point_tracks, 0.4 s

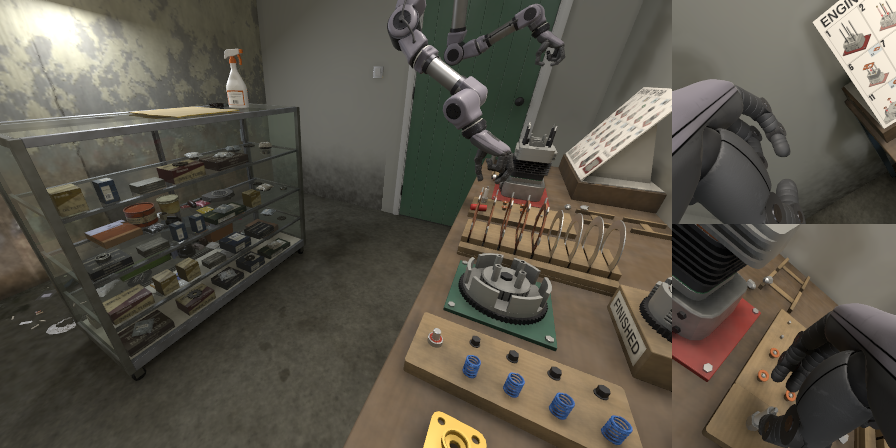R 451 -136 823, 4 90 43, 88 17 -44, 30, tips 15 25 125, 22 69 126, 5 69 125, -11 40 67, -27 38 60. L 926 -690 1230, -1 89 46, -86 -24 45, 10, tips 16 -29 108, 22 -64 110, 5 -44 74, -11 -40 66, -27 -38 59. Base. Camera 1143, 1 -89 -46
0: (496.9, 134.2, 0.771)
1: (479.0, 175.7, 0.834)
2: (498.0, 177.4, 0.812)
3: (0.015, 0.025, 0.125)
4: (0.022, 0.069, 0.126)
5: (0.005, 0.069, 0.125)
6: (-0.011, 0.040, 0.067)
7: (-0.027, 0.038, 0.060)
10: (555.9, 33.2, 1.175)
11: (541.7, 66.0, 1.237)
12: (549.8, 65.9, 1.223)
13: (0.016, -0.029, 0.108)
14: (0.022, -0.064, 0.110)
15: (0.005, -0.044, 0.074)
16: (-0.011, -0.040, 0.066)
17: (-0.027, -0.038, 0.059)
base: (0.000, 0.000, 0.000)

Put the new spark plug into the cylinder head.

0: (497.6, 134.6, 0.762)
1: (479.4, 176.5, 0.826)
2: (498.6, 178.2, 0.804)
3: (0.015, 0.024, 0.125)
6: (-0.011, 0.041, 0.066)
10: (555.9, 33.2, 1.175)
11: (541.7, 66.0, 1.237)
12: (549.9, 65.9, 1.223)
13: (0.015, -0.028, 0.108)
14: (0.023, -0.063, 0.109)
